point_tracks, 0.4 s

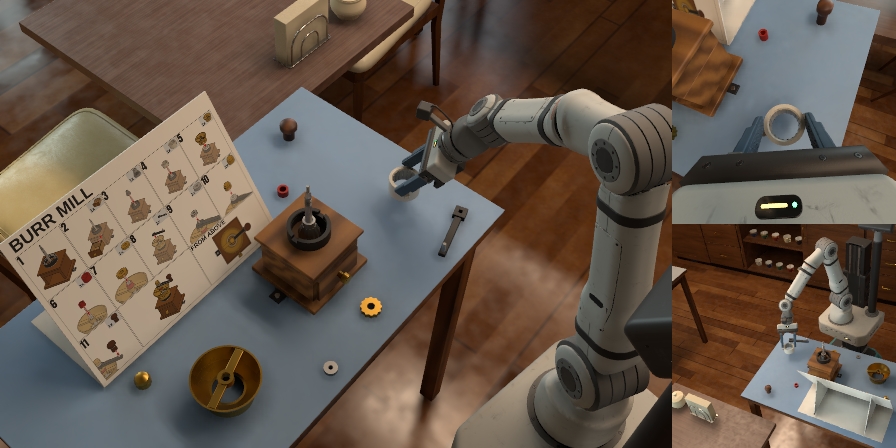R 130 -89 1531, -59 36 72, 24 -77 59, 59. Camera 1245, 1 -60 -80
0: (449.8, 146.9, 1.444)
1: (401.1, 190.8, 1.508)
2: (409.2, 159.4, 1.554)

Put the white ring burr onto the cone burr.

0: (426.0, 140.4, 1.349)
1: (374.2, 177.2, 1.425)
2: (390.1, 151.2, 1.462)
